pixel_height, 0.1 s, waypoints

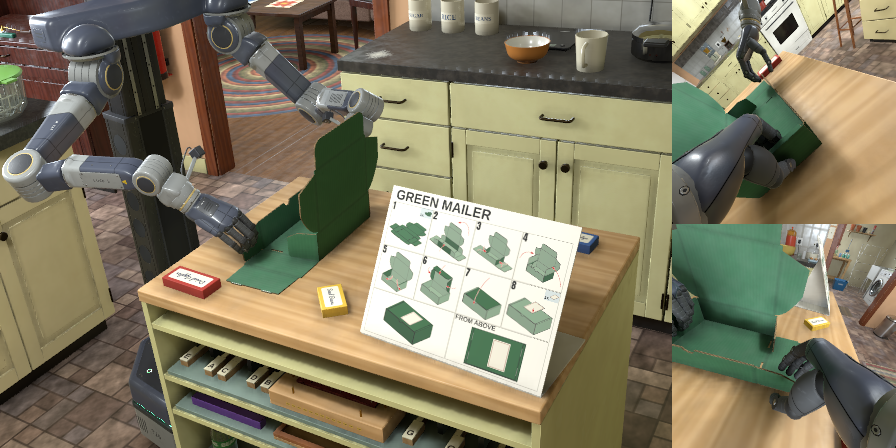R -282 828 1569, 33 88 34, 79 -6 -60, 36, tips 15 21 124, 21 72 125, 4 73 125, -12 73 121, -27 75 109. L -83 851 1766, -4 100 -5, 65 6 76, 2, tips 18 -36 123, 21 -54 126, 2 -52 125, -12 -50 121, -27 -50 109. Base. Camera 885, -4 46 89, 100 9 0

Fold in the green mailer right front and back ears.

R262236059499500501501t500500500i500500500m500500500r500501500l500500500 L334201025500500500498t505460476i498525487m502508496r500502499l500500500 B500500500
